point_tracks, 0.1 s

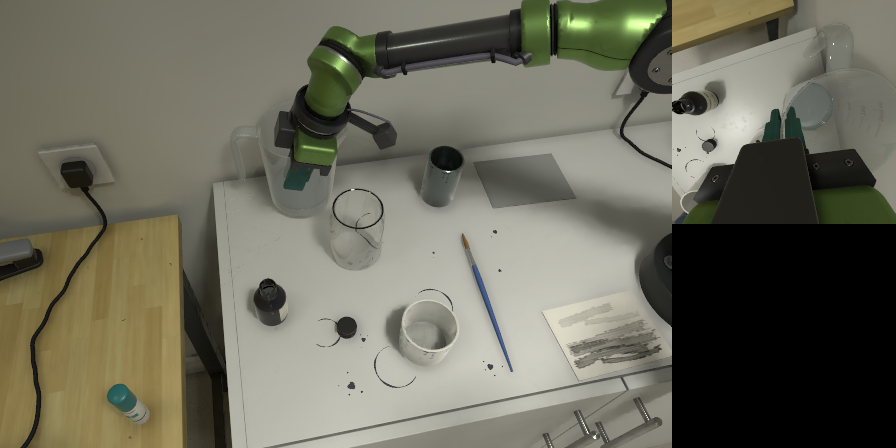R -59 -67 729, -30 50 81, -7 -86 50, 9. Camera 667, 2 -59 -81
0: (316.1, 120.6, 0.631)
1: (294.1, 184.4, 0.721)
2: (293.5, 167.9, 0.736)

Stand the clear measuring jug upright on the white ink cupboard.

0: (316.6, 127.1, 0.643)
1: (295.0, 186.2, 0.736)
2: (294.6, 174.9, 0.746)
